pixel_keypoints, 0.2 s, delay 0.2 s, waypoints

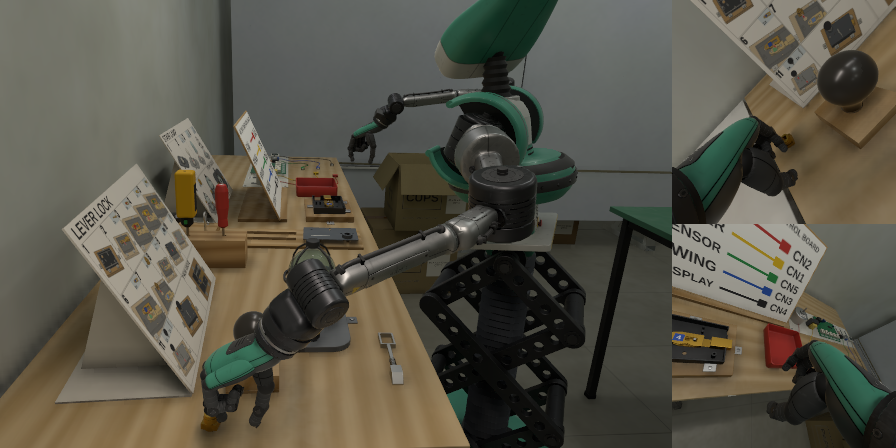R 88 -227 1793, -4 95 31, -90 -17 40, 34, tips 15 13 125, 15 80 126, 6 44 74, -10 40 66, -21 39 59. L -130 253 684, -3 95 31, 99 7 -12, 17, tips 15 -24 124, 15 -69 125, 7 -44 74, -10 -40 66, -22 -39 59. Base. Camera 488, 4 -95 -31

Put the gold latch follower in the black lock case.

R526350500532403499516400501t500500500i501501500m500500500r500500499l500500500 L399667502414788503390784502t500500500i500500500m500500500r500500500l500500500 B500500500
